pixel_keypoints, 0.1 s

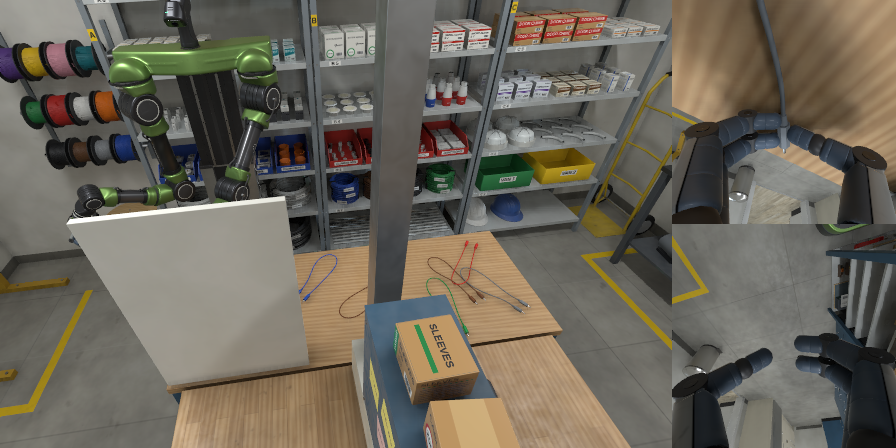R -972 103 1460, 3 90 44, 100 -1 -4, 21, tips 0 -20 130, 12 18 130, -12 18 130. L -526 365 1355, -7 81 58, 62 49 -62, 5, tips 0 12 127, 12 -11 129, -12 -10 130. Base. Camera 1113, -3 -78 -63

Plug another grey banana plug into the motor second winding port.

R247497500250537500262537500t500500499i500500500m500501500 L351605490357641493355637488t500493497i500506497m500507496 B500500500
